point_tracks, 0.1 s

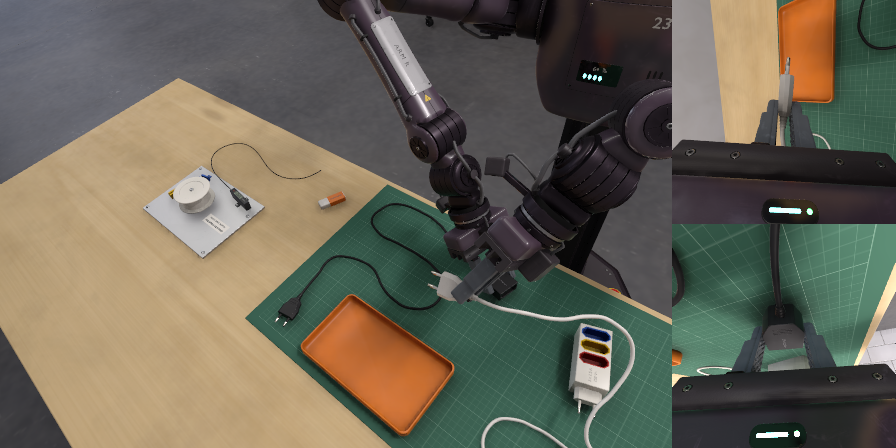R 290 99 805, 43 86 26, 83 -49 25, 41. L 172 89 591, -52 69 50, 69 0 72, 12. Base. Camera 1584, -15 -65 -74
0: (472.7, 220.3, 0.774)
1: (483.7, 287.1, 0.797)
2: (509.1, 269.2, 0.812)
10: (533.2, 228.6, 0.531)
11: (471.3, 289.5, 0.603)
12: (459.5, 292.2, 0.580)
base: (0.000, 0.000, 0.000)

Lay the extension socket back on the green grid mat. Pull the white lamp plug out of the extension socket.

0: (473.6, 221.5, 0.779)
1: (478.4, 291.8, 0.799)
2: (513.8, 267.6, 0.820)
10: (489.2, 242.0, 0.554)
11: (436.9, 299.9, 0.625)
12: (428.6, 302.5, 0.611)
